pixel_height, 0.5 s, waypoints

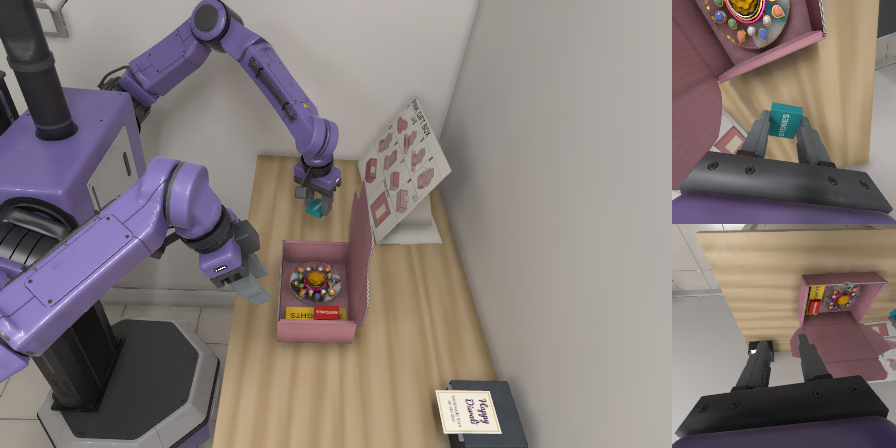R -67 558 455, 44 89 9, -20 0 98, 40. L 26 717 834, 8 99 15, -87 -1 50, 38. Base. Camera 840, 6 68 73, 100 -10 0

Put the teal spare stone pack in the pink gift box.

R257283281500500500500 L307244130500570495496 B500500500
